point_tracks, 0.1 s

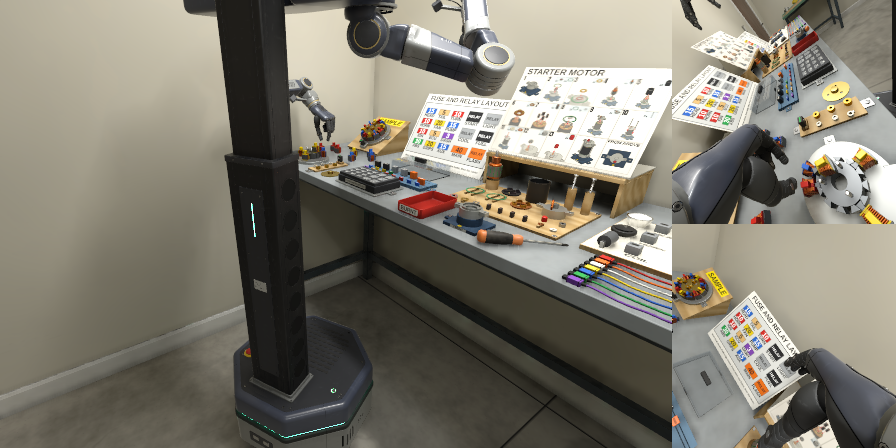R 414 -497 1190, 1 92 40, 50 -35 79, 96, tips 15 -12 123, 21 106 124, 4 106 125, -13 107 122, -28 104 102. L -50 -375 1624, 5 92 38, -80 -19 57, 11, tips 14 -28 125, 15 -65 126, 6 -43 72, -10 -41 64, -22 -40 58. Base. Camera 1267, -1 -91 -40
0: (470.3, 24.2, 1.141)
1: (460.8, 67.2, 1.144)
2: (469.0, 66.4, 1.236)
3: (0.015, -0.012, 0.123)
4: (0.021, 0.106, 0.124)
5: (0.004, 0.106, 0.125)
6: (-0.013, 0.107, 0.122)
7: (-0.028, 0.104, 0.102)
10: (321.8, 108.0, 1.578)
11: (320.8, 136.6, 1.632)
12: (326.4, 136.9, 1.615)
13: (0.014, -0.028, 0.125)
14: (0.015, -0.065, 0.126)
15: (0.006, -0.043, 0.072)
16: (-0.010, -0.041, 0.064)
17: (-0.022, -0.040, 0.058)
base: (0.000, 0.000, 0.000)

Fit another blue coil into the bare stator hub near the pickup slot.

10: (325.4, 108.1, 1.570)
11: (324.1, 136.9, 1.622)
12: (330.8, 136.9, 1.612)
13: (0.015, -0.028, 0.125)
14: (0.014, -0.065, 0.126)
15: (0.006, -0.044, 0.074)
16: (-0.010, -0.040, 0.065)
